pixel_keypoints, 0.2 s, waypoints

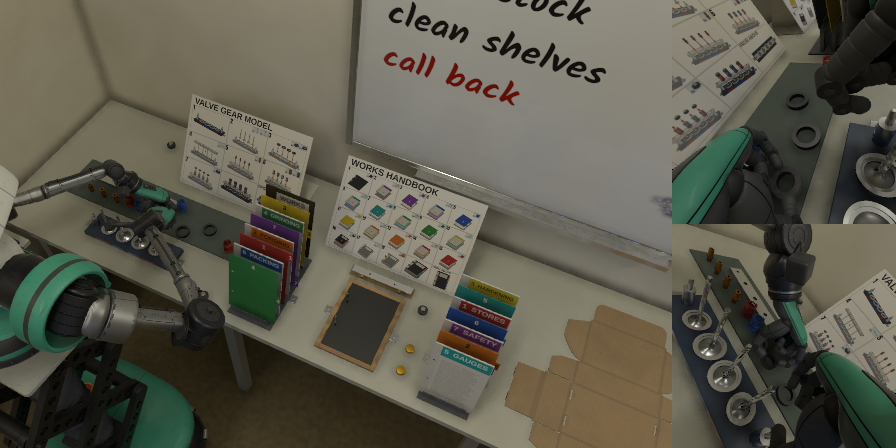R -514 30 1796, -4 59 81, -8 -81 59, 27, tips 16 18 107, 16 76 108, 7 44 74, -10 40 66, -22 39 60. L -546 -8 1924, 2 85 53, -94 19 -28, 19, tips 17 -23 107, 17 -69 108, 7 -44 66, -10 -40 58, -21 -40 53. Base. Camera 1576, 3 -60 -80

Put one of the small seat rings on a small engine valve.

R316477500323526498325502501t500500500i500500500m500500500r500500500l500500500 L307435482310488484318485481t500497498i501504498m500500498r499498499l500499499 B500500499
